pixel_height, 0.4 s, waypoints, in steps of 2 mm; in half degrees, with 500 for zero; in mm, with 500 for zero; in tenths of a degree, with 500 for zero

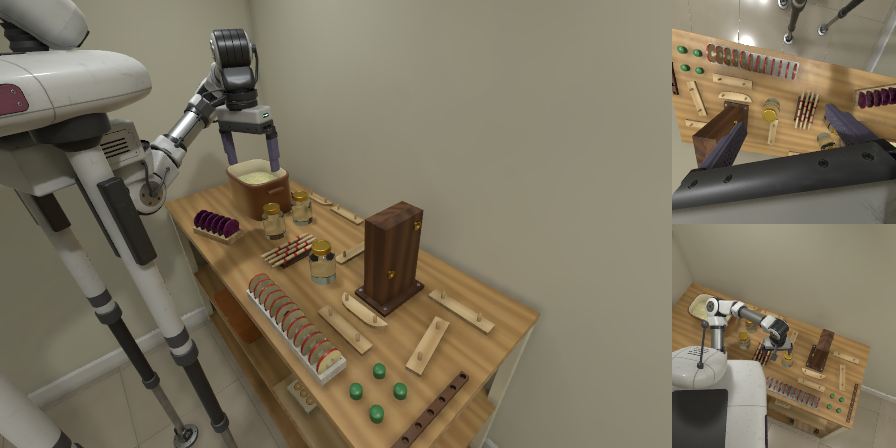R -198 246 675, 0 100 0, -90 0 44, 110. Base. Camera 1456, -2 53 85, 100 4 0

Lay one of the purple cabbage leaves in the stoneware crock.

R226154598506467508494 B500500500
